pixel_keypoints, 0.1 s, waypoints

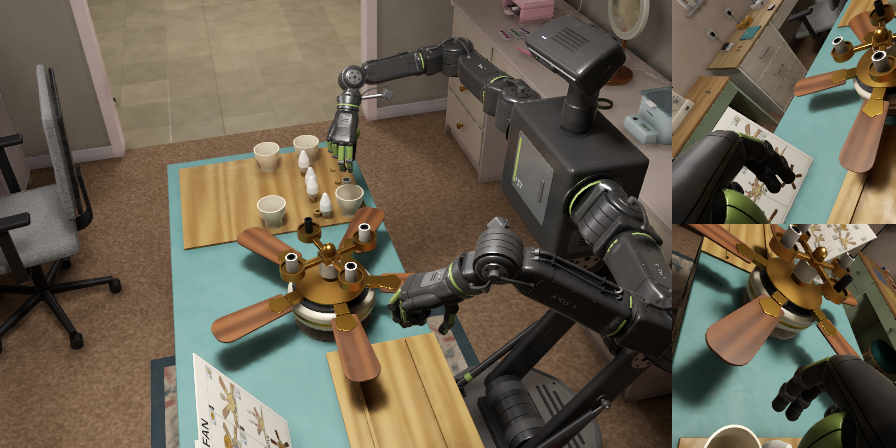R 37 -168 1849, 4 78 62, -27 61 -75, 41, tips 15 19 124, 24 74 126, 6 74 125, -10 40 66, -22 40 59. L 149 165 1143, 3 77 63, 92 22 -32, 49, tips 15 -15 124, 24 -78 125, 6 -79 126, -9 -40 66, -22 -39 60. Base. Camera 1220, -4 -78 -63

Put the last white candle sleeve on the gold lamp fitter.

R507353573509397572509416569t500500500i500500500m500501500r500500500l500500500 L591567500608653500566636501t500501500i500500500m500499500r500500500l501501499 B500500500
